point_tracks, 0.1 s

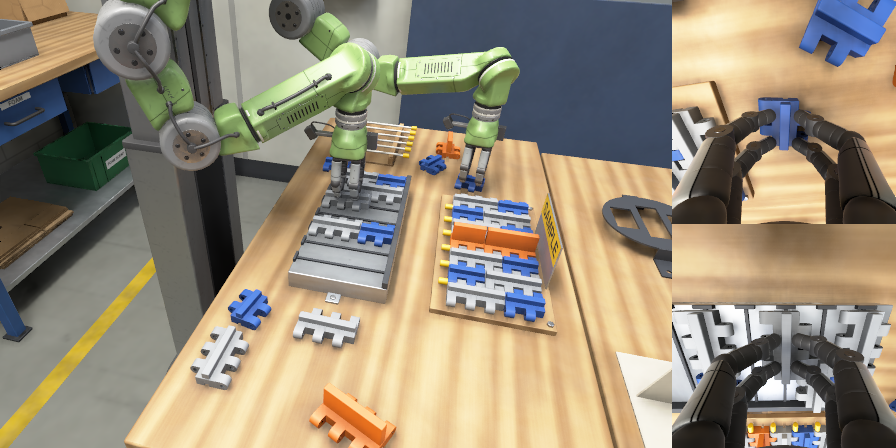R 24 -70 986, -3 80 59, 20 -58 79, 11, tips 19 -10 146, 18 17 145, -18 16 147, -18 -11 146. L 328 -116 1137, -3 82 58, 39 -52 76, 19, tips 19 18 146, 18 -17 146, -18 -17 147, -18 18 147. Base. Camera 1434, 3 -82 -58
0: (349.1, 136.9, 0.914)
1: (345.2, 193.4, 0.973)
2: (348.0, 185.6, 0.998)
3: (0.019, -0.010, 0.146)
4: (0.018, 0.017, 0.145)
5: (-0.018, 0.016, 0.147)
6: (-0.018, -0.011, 0.146)
10: (481.7, 128.2, 1.067)
11: (472.9, 171.1, 1.152)
12: (470.1, 178.4, 1.122)
13: (0.019, 0.018, 0.146)
14: (0.018, -0.017, 0.146)
15: (-0.018, -0.017, 0.147)
16: (-0.018, 0.018, 0.147)
base: (0.000, 0.000, 0.000)

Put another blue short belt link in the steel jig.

0: (349.2, 129.4, 0.905)
1: (344.7, 188.0, 0.961)
2: (348.3, 177.9, 0.993)
3: (0.019, -0.017, 0.146)
4: (0.018, 0.023, 0.145)
5: (-0.018, 0.021, 0.147)
6: (-0.018, -0.018, 0.146)
10: (481.0, 129.5, 1.070)
11: (471.9, 172.9, 1.151)
12: (469.6, 178.8, 1.127)
13: (0.019, 0.014, 0.146)
14: (0.018, -0.013, 0.146)
15: (-0.018, -0.014, 0.146)
16: (-0.018, 0.017, 0.147)
